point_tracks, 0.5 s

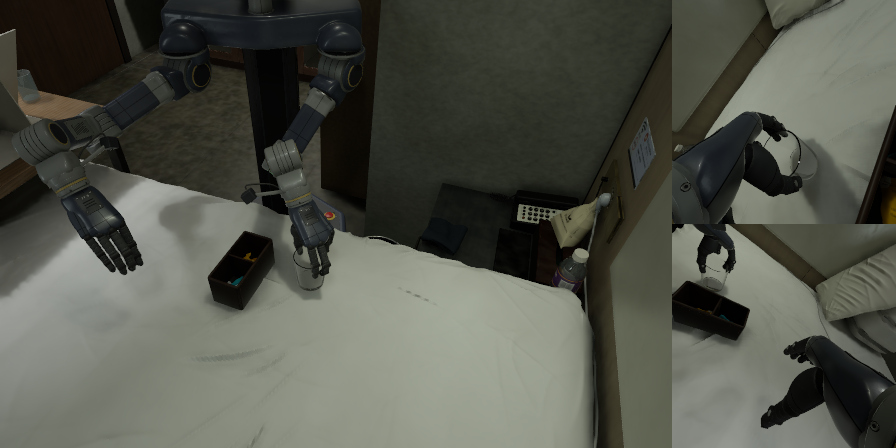R -431 48 906, -1 73 68, 76 45 -47, 96, tips 15 -10 124, 21 103 125, 4 104 125, -13 103 122, -28 102 103. L -61 83 1025, -1 73 68, -56 -57 60, 65, tips 16 -7 124, 24 -87 126, 6 -88 126, -10 -40 61, -21 -39 55. Base. Camera 1481, 1 -73 -68
0: (98.6, 201.4, 0.824)
1: (104.3, 233.8, 0.933)
2: (135.5, 261.3, 0.879)
3: (0.015, -0.010, 0.124)
4: (0.021, 0.103, 0.125)
5: (0.004, 0.104, 0.125)
6: (-0.013, 0.103, 0.122)
7: (-0.028, 0.102, 0.103)
10: (306.1, 220.5, 0.943)
11: (298.3, 248.3, 1.050)
12: (318.0, 271.4, 0.999)
13: (0.016, -0.007, 0.124)
14: (0.024, -0.087, 0.126)
15: (0.006, -0.088, 0.126)
16: (-0.010, -0.040, 0.061)
17: (-0.021, -0.039, 0.055)
base: (0.000, 0.000, 0.000)

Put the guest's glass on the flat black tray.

0: (98.5, 201.3, 0.824)
1: (104.3, 233.7, 0.933)
2: (135.4, 261.2, 0.879)
3: (0.015, -0.010, 0.123)
5: (0.004, 0.103, 0.126)
6: (-0.013, 0.104, 0.122)
7: (-0.028, 0.103, 0.103)
10: (308.7, 189.7, 0.898)
11: (302.0, 223.9, 1.001)
12: (319.2, 242.8, 0.959)
13: (0.016, -0.030, 0.122)
14: (0.023, -0.076, 0.125)
15: (0.006, -0.076, 0.124)
16: (-0.010, -0.041, 0.057)
17: (-0.021, -0.041, 0.052)
